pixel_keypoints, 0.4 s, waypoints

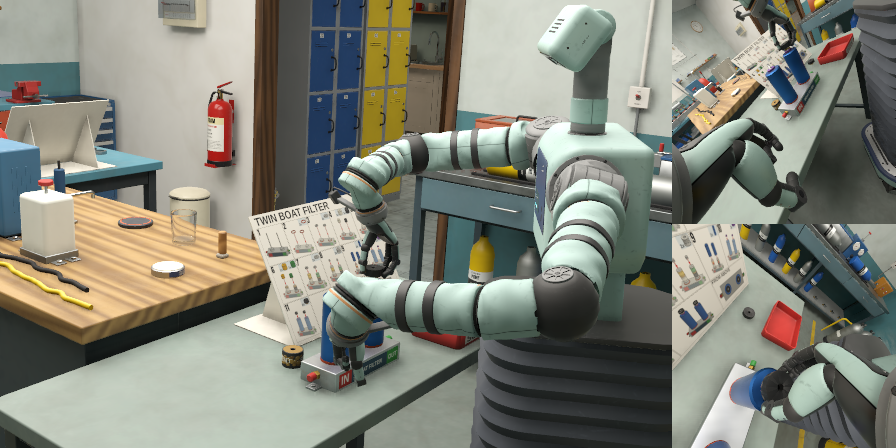R 77 94 1680, -26 96 12, 82 15 55, 36, tips 13 14 105, 18 64 105, 4 63 106. L 26 245 1309, 13 94 33, 36 27 -89, 21, tips 14 -16 90, 14 -63 92, 5 -36 62. Base. Camera 722, 4 -97 -26

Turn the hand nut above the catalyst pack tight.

R555487490528563509545571491t503531490i499481495m500491497 L506626500521737498509718501t500500500i500500500m500500500 B500500500
